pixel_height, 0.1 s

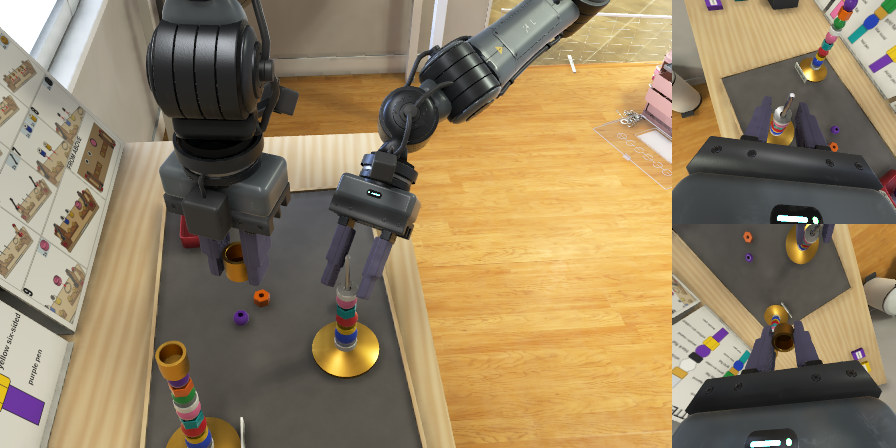R -90 453 398, 0 100 0, 95 0 -31, 29. L 16 588 485, -35 62 -71, -90 0 44, 36. Base. Camera 738, 0 71 70, 100 0 0

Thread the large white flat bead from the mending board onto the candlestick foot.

R238261285500500500471 L348279151500500500500 B500500500
